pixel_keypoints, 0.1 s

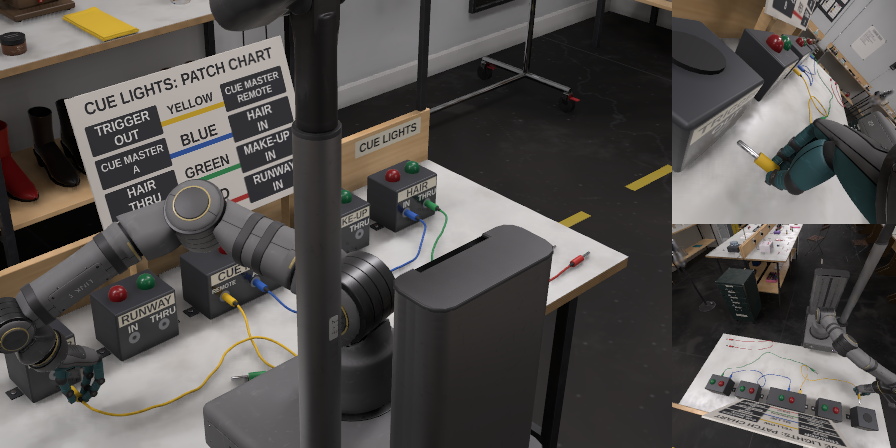R -403 267 1650, -6 84 54, 80 -28 53, 7, tips 12 23 105, 16 43 105, 3 41 105. Base. Camera 1120, 0 -86 -51

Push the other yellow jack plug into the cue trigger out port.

R236653508235744509246737507t503519494i500487494m501495497 B500500500
